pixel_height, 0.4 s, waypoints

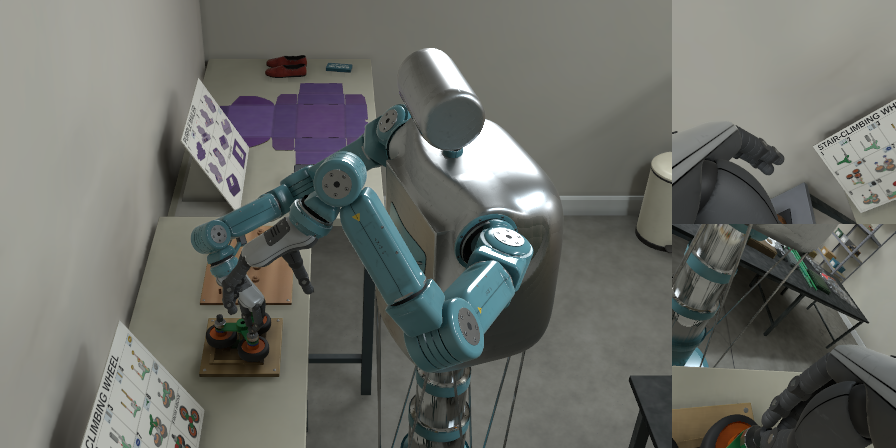R -185 1328 1494, 1 100 0, 70 0 -72, 1, tips 15 38 124, 24 54 126, 6 55 125. L -95 845 1016, 0 100 0, 96 0 29, 96, tips 15 12 123, 21 -106 124, 4 -106 125. Base. Camera 1437, 0 58 82, 100 0 0

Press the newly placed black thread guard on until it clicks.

R250327098500500500499t501510497i499493498m500493498 L269293593 B500500500
